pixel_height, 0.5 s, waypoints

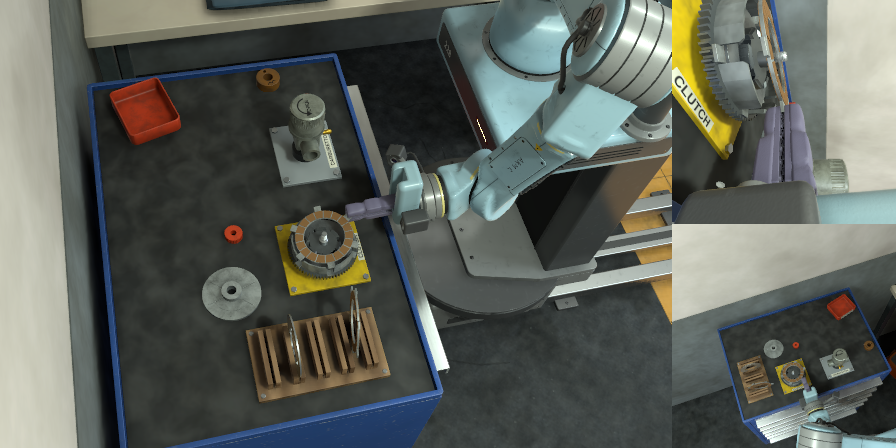R 89 880 555, -97 9 -22, -8 -99 -7, 1. Camera 935, 6 85 52, 100 -7 0

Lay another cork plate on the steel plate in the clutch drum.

R353216044500500500499
